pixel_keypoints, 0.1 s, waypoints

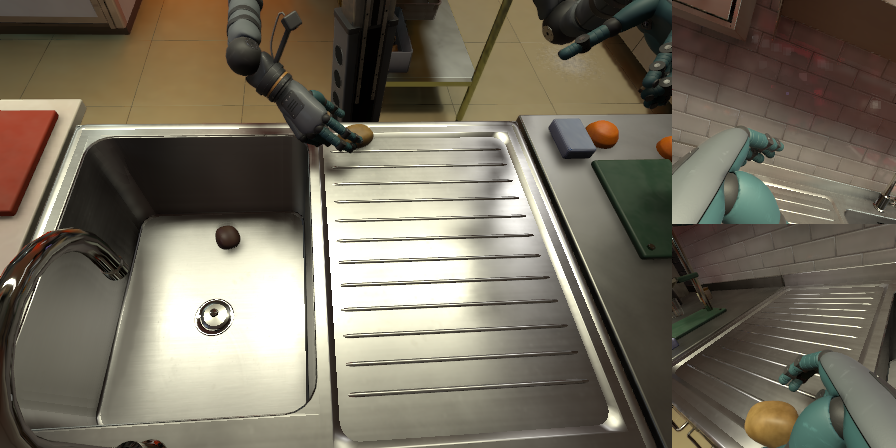R 20 -187 762, 71 17 69, 32 79 -52, 69, tips 15 5 124, 23 89 125, 6 89 125, -10 41 66, -22 39 60. L 333 -193 482, -78 62 9, -40 -60 69, 96, tips 15 12 123, 21 -106 124, 4 -106 125, -13 -107 122, -28 -104 102. Camera 1410, 5 -53 -85

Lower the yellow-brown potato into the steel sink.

R473325528512340520526382522t500503500i500497500m500497500r500500499l500500500 L850165501731243501814288500
